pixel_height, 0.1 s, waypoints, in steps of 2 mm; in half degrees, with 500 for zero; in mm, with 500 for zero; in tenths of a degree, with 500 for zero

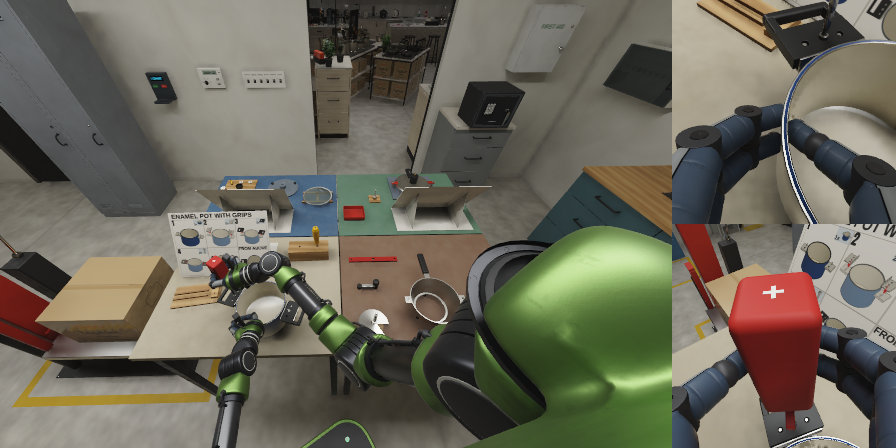R -390 690 464, -78 42 47, 52 0 86, 36, tips 0 -27 145, 12 26 146, -12 25 146. L -342 866 370, -57 58 58, 71 0 70, 0, tips 0 9 145, 12 -5 145, -12 -6 146. Base. Camera 1848, 0 71 70, 100 0 0

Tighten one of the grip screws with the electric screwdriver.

R220270577500500499486t500524493i500480493m500480492 L240319492500500500500t500480489i500513493m500513494 B500500500
